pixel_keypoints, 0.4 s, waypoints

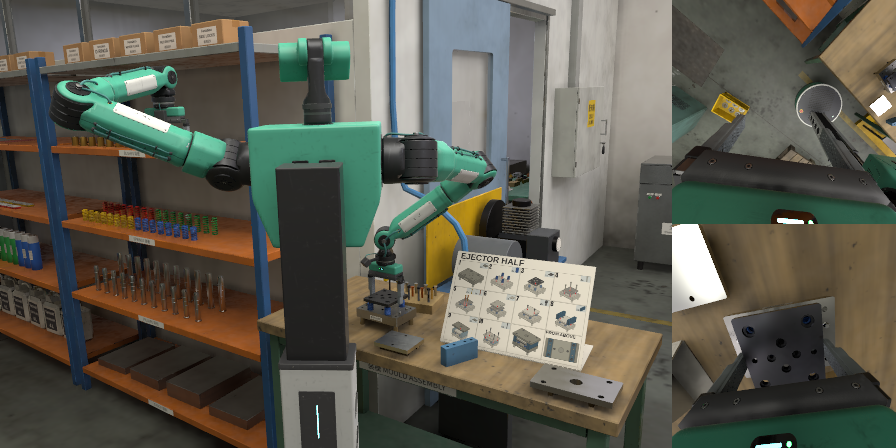R 172 251 1968, 3 98 21, -76 -11 64, 106. L -519 -238 1777, 4 98 21, 99 -2 -11, 110. Base. Camera 773, -4 -98 -22

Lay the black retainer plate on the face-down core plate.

R548559501563615503535605499 L329326500 B500500500
